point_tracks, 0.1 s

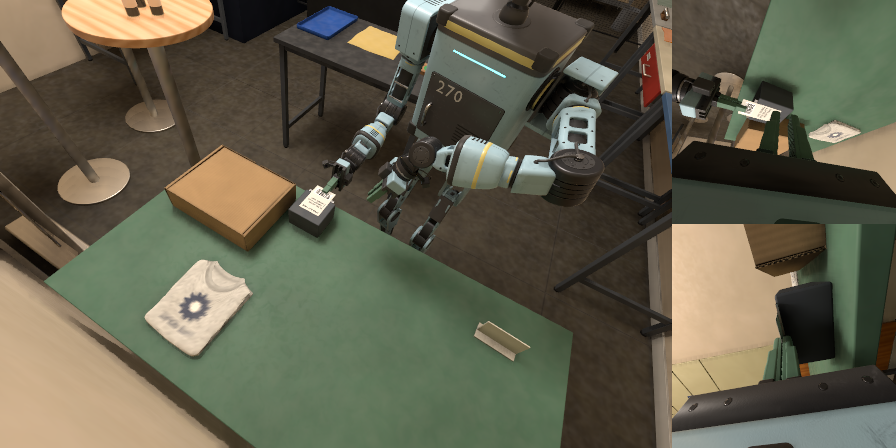R -35 -115 1098, -51 66 -55, -11 58 80, 0. L 107 -83 934, -58 47 66, -20 70 -68, 13. Base. Camera 900, 10 -58 -81
0: (342.1, 170.6, 1.164)
1: (325.4, 188.3, 1.090)
2: (324.9, 192.1, 1.106)
10: (400.1, 171.5, 0.854)
11: (370.4, 198.7, 0.922)
12: (371.9, 191.5, 0.945)
base: (0.000, 0.000, 0.000)

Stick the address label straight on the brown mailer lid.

0: (341.7, 171.3, 1.163)
1: (324.9, 189.1, 1.089)
2: (324.4, 192.9, 1.105)
10: (399.9, 171.7, 0.853)
11: (370.3, 198.9, 0.922)
12: (371.7, 191.7, 0.944)
